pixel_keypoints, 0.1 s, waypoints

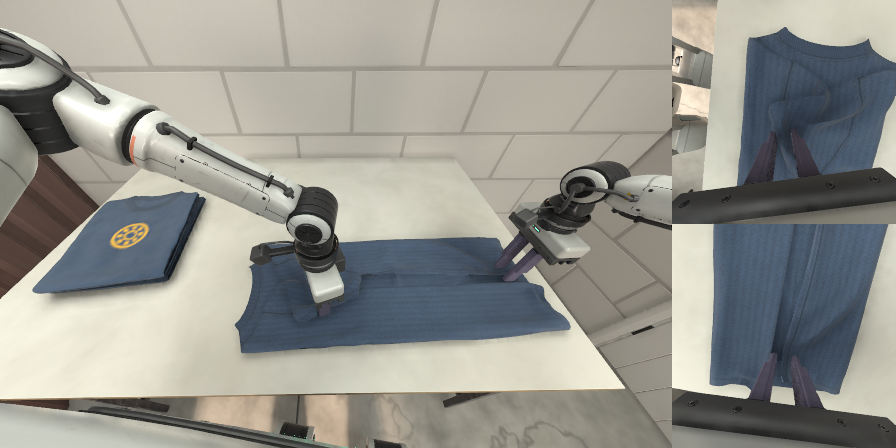R 416 113 549, -1 70 72, -7 -72 69, 26. L -31 170 485, 0 70 72, -34 -67 66, 26. Base. Head 8 46. Camera 503, 0 -70 -72

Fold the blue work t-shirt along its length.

R713509431686578430669545453 L482557420482590442489626426 B500500499 E504499
